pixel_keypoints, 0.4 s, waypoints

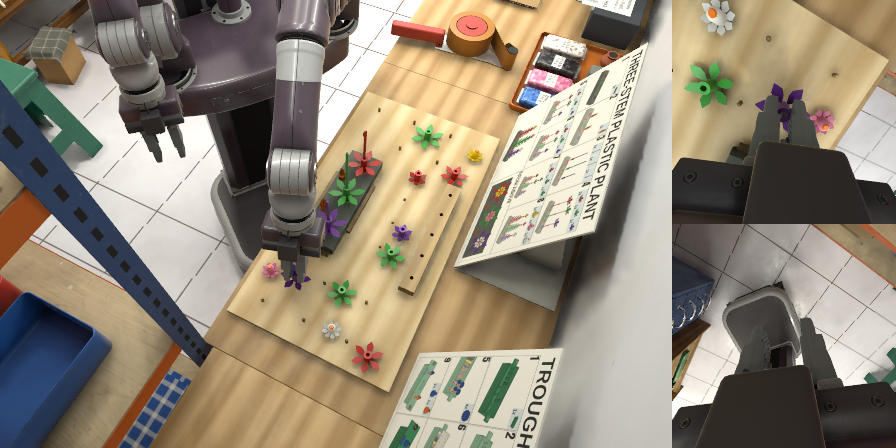R -309 -136 936, 5 62 79, -97 23 -12, 32. L -72 83 882, -4 71 70, -98 -15 10, 13. Camera 873, -1 -50 -87

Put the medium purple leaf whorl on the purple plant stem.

R312311500347385500320394500 L476381435472470439485471443
